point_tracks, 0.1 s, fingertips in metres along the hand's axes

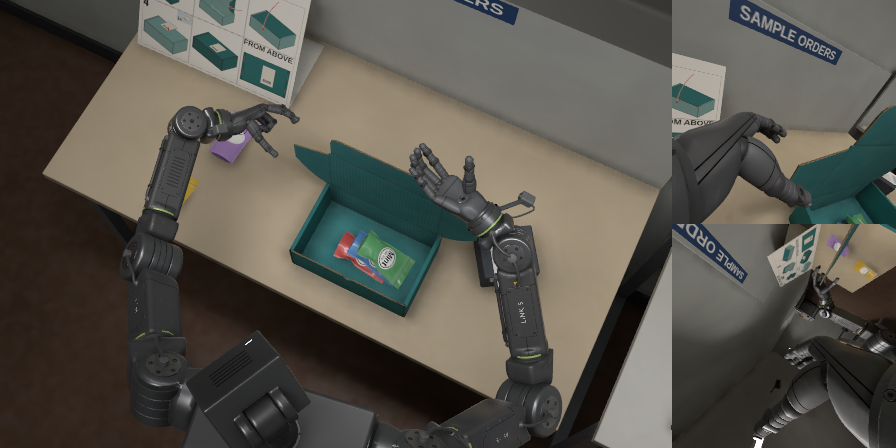R 181 -113 1495, -33 -71 -62, -72 -23 65, 81, tips 13 -10 103, 18 89 104, 3 90 105, -11 90 102, -24 88 86. L -108 -183 1861, 78 53 32, -45 84 -29, 74, tips 12 4 104, 20 -82 105, 5 -82 106, -8 -34 55, -18 -33 50. Base. Camera 1927, -3 -34 -94
0: (461.7, 206.9, 1.569)
1: (468.8, 160.4, 1.462)
2: (420.4, 149.2, 1.528)
3 thumb: (0.013, -0.010, 0.103)
4 index: (0.018, 0.089, 0.104)
5 middle: (0.003, 0.090, 0.105)
6 ring: (-0.011, 0.090, 0.102)
7 little: (-0.024, 0.088, 0.086)
10: (235.0, 101.2, 1.823)
11: (271.8, 153.2, 1.847)
12: (293.2, 116.3, 1.875)
13 thumb: (0.012, 0.004, 0.104)
14 index: (0.020, -0.082, 0.105)
15 middle: (0.005, -0.082, 0.106)
16 ring: (-0.008, -0.034, 0.055)
17 little: (-0.018, -0.033, 0.050)
base: (0.000, 0.000, 0.000)

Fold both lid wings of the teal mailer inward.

0: (462.5, 208.3, 1.570)
1: (483.8, 156.3, 1.472)
2: (430.0, 145.5, 1.525)
10: (235.0, 101.1, 1.823)
11: (271.8, 153.1, 1.847)
12: (293.1, 116.3, 1.875)
13 thumb: (0.013, 0.003, 0.105)
14 index: (0.020, -0.082, 0.106)
17 little: (-0.017, -0.033, 0.050)
